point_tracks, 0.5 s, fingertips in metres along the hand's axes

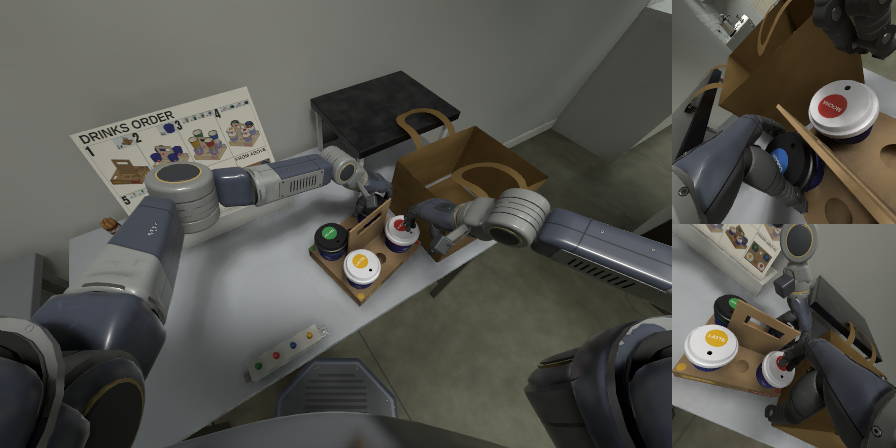R 197 30 604, 0 56 83, -47 -73 49, 60, tips 15 6 124, 24 80 125, 7 81 125, -10 40 66, -21 39 60. L 109 -55 765, 0 54 84, -86 42 -27, 96, tips 15 13 123, 24 -102 125, 6 -102 125, -10 -41 59, -22 -41 53. Base. Head 0 56. Camera 721, 0 -56 -83
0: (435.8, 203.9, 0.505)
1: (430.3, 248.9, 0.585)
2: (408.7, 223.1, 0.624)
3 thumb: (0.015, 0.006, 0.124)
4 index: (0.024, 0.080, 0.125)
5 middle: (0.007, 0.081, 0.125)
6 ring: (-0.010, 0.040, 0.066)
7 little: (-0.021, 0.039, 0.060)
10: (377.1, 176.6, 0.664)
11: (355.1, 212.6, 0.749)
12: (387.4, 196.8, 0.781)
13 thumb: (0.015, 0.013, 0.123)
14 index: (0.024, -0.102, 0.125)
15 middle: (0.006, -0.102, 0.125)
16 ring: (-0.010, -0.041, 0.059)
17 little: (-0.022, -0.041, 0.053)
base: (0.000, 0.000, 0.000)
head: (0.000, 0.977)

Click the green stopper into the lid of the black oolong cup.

0: (410.6, 222.5, 0.498)
1: (406.9, 258.2, 0.588)
2: (389.7, 245.2, 0.607)
3 thumb: (0.015, 0.024, 0.124)
4 index: (0.024, 0.067, 0.125)
5 middle: (0.007, 0.067, 0.124)
10: (375.5, 168.3, 0.639)
11: (353.1, 206.8, 0.724)
12: (386.4, 190.4, 0.755)
13 thumb: (0.015, 0.012, 0.123)
14 index: (0.024, -0.106, 0.124)
15 middle: (0.006, -0.107, 0.125)
16 ring: (-0.010, -0.039, 0.064)
17 little: (-0.022, -0.040, 0.057)
